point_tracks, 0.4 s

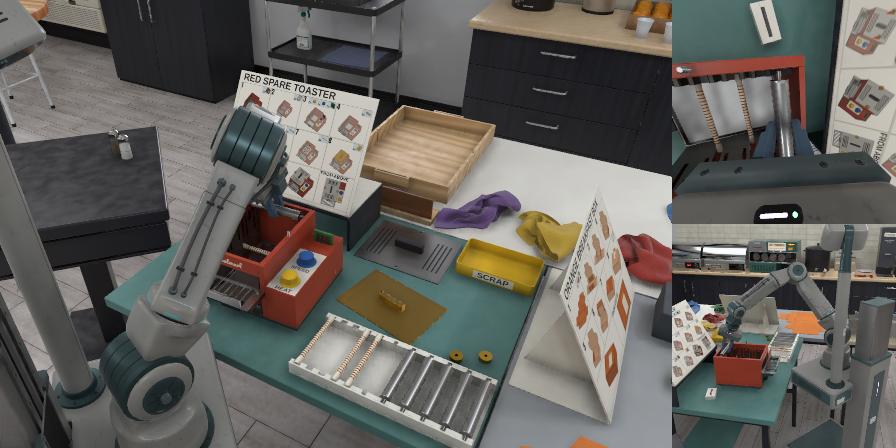R -145 -39 1344, 14 62 77, 42 -75 52, 23. Base. Camera 913, 0 -82 -58
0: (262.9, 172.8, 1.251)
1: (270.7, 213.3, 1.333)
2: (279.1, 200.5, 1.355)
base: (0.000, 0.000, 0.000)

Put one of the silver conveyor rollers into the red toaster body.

0: (263.9, 187.9, 1.275)
1: (272.5, 225.3, 1.359)
2: (278.8, 215.5, 1.376)
